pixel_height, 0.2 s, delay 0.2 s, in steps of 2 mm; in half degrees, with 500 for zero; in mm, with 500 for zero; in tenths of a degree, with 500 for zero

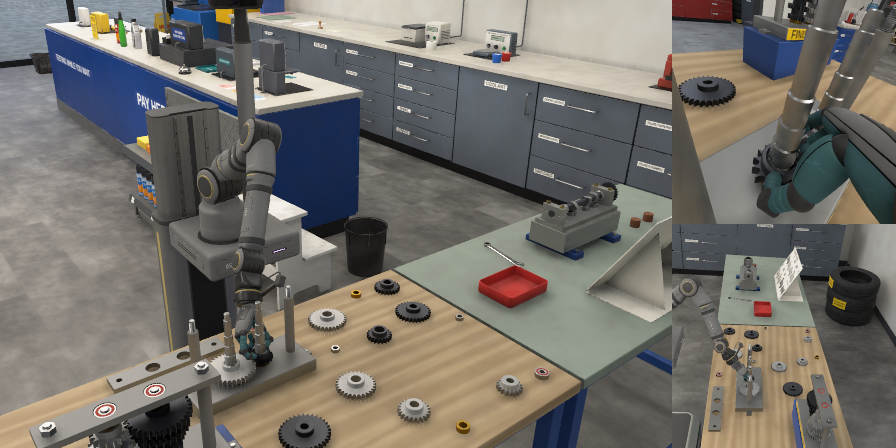R -166 862 1194, 45 85 -28, -53 0 -85, 20, tips 14 17 91, 14 61 92, 5 38 53. Base. Camera 1733, 0 41 91, 100 0 0

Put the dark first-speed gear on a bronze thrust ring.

R261353435500500500509t498493500i499508500m500500501 B500500500
